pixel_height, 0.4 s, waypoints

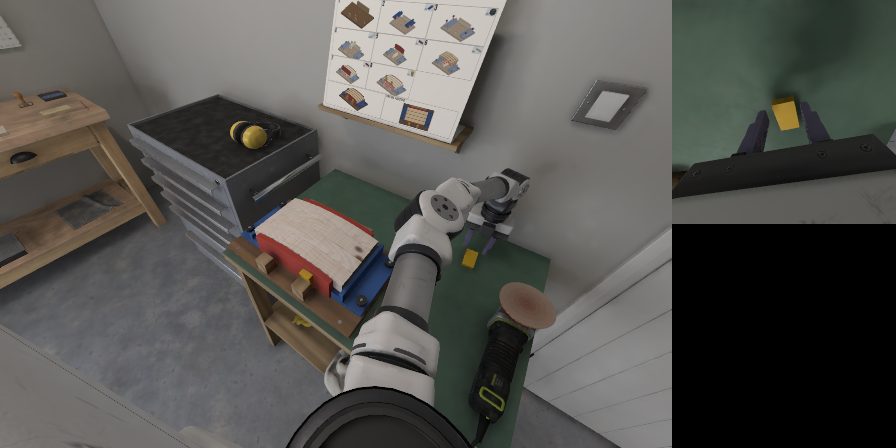R 428 618 522, -4 100 -7, 85 0 -52, 45. Base. Head 22 45. Camera 661, 0 71 71, 100 0 0

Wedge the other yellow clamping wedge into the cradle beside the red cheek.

R471252015499500501500 E500500
